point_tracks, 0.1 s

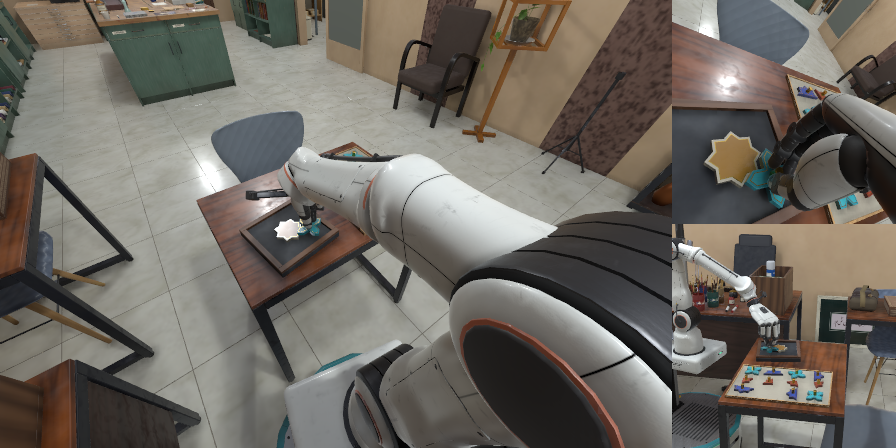R -78 -12 753, 0 67 75, -4 -75 67, 4, tips 22 53 177, 34 78 178, 9 78 179, -14 57 90, -30 56 81. Base. Camera 612, 0 -69 -73
0: (303.7, 186.2, 0.663)
1: (307.3, 221.7, 0.745)
2: (307.6, 215.6, 0.761)
3: (0.022, 0.053, 0.177)
4: (0.034, 0.078, 0.178)
5: (0.009, 0.078, 0.179)
6: (-0.014, 0.057, 0.090)
7: (-0.030, 0.056, 0.081)
base: (0.000, 0.000, 0.000)

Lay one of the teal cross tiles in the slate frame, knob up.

0: (305.0, 188.3, 0.666)
1: (308.4, 222.8, 0.749)
2: (308.3, 217.5, 0.763)
3: (0.021, 0.055, 0.177)
4: (0.033, 0.078, 0.177)
5: (0.009, 0.076, 0.178)
6: (-0.014, 0.057, 0.089)
7: (-0.029, 0.056, 0.081)
